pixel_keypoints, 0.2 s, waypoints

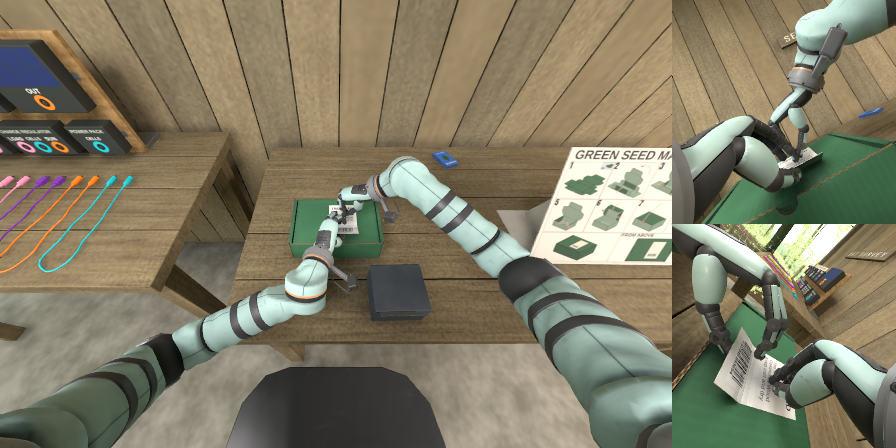R 27 -30 615, -16 55 82, -92 -37 7, 0, tips 12 36 101, 20 41 105, 3 40 104. L 16 10 568, 39 -9 92, 7 99 7, 19, tips 12 -22 104, 18 -53 105, 4 -54 105. Base. Head 0 44. Camera 557, 0 -60 -80

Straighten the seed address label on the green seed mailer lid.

R519438507512485505505481506t500500500i500500500m500503502 L485521480506524485505496484t502502500m500500500 B500500500
